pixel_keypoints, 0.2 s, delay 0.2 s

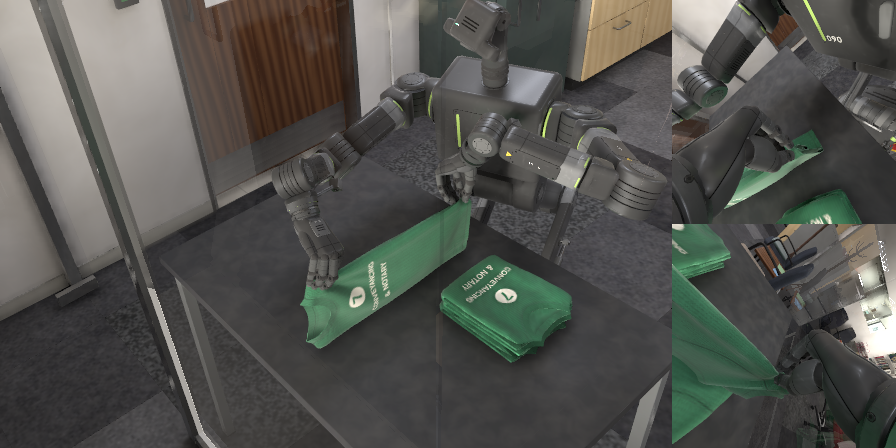R -23 119 1417, -7 91 40, 64 35 -69, 0, tips 14 36 125, 21 48 125, 6 51 126, -13 47 121, -28 49 109. L 293 -68 1610, 15 82 55, 62 35 -70, 0, tips 15 -36 125, 21 -50 126, 3 -51 126, -13 -47 122, -28 -49 110. Base. Camera 1152, -9 -78 -62

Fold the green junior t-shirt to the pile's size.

R491505500483580502491588499t505536483i497481491m499490494r500500500l500500500 L620388500t504464483i498521490m502511494r500500500l500500500 B500500500
